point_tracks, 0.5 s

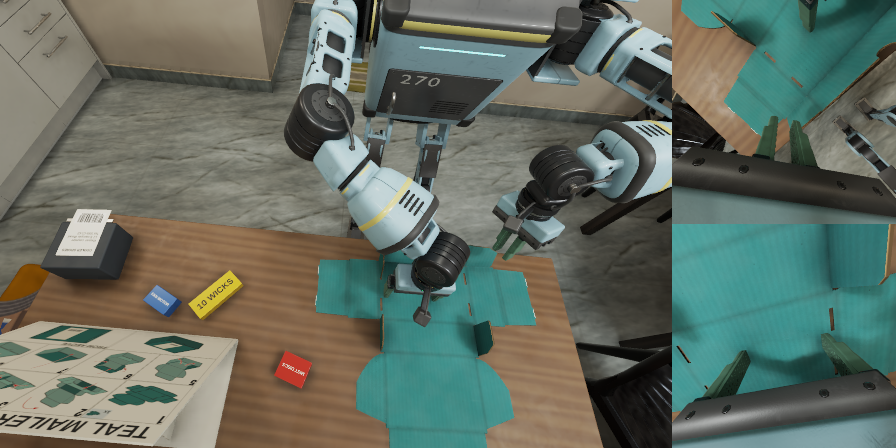R 171 160 700, -4 48 87, -100 -8 -1, 100. L 365 56 665, -5 68 73, -43 -67 60, 18. Base. Camera 1497, 4 -48 -87
0: (425.8, 275.5, 0.595)
1: (435.9, 295.0, 0.701)
2: (383.8, 290.9, 0.700)
10: (531.5, 209.3, 0.577)
11: (496.4, 242.6, 0.676)
12: (509.7, 255.3, 0.653)
base: (0.000, 0.000, 0.000)

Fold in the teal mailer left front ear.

0: (423.9, 277.5, 0.604)
1: (434.3, 296.1, 0.710)
2: (382.6, 292.2, 0.709)
10: (521.9, 182.9, 0.634)
11: (494.7, 220.9, 0.727)
12: (502.9, 231.7, 0.699)
